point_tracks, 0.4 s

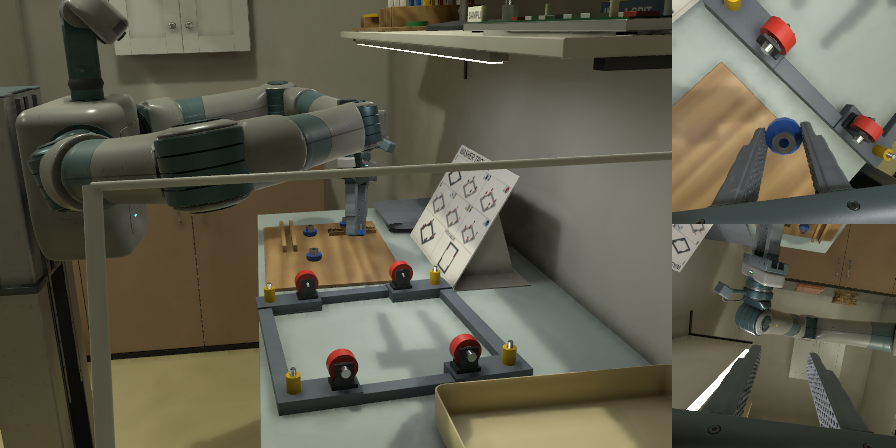R 6 -197 1274, -11 -17 98, -99 6 -10, 54. L 47 15 1527, -2 100 0, -45 -1 -89, 40. Base. Camera 594, -3 -96 -29
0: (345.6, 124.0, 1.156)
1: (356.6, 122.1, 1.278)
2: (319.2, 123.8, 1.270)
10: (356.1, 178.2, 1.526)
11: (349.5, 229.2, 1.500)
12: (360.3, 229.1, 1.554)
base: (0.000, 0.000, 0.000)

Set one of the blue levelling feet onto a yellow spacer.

0: (345.8, 123.9, 1.157)
1: (356.8, 121.9, 1.278)
2: (319.5, 123.6, 1.271)
10: (348.6, 146.9, 1.501)
11: (345.3, 183.7, 1.422)
12: (347.5, 189.7, 1.438)
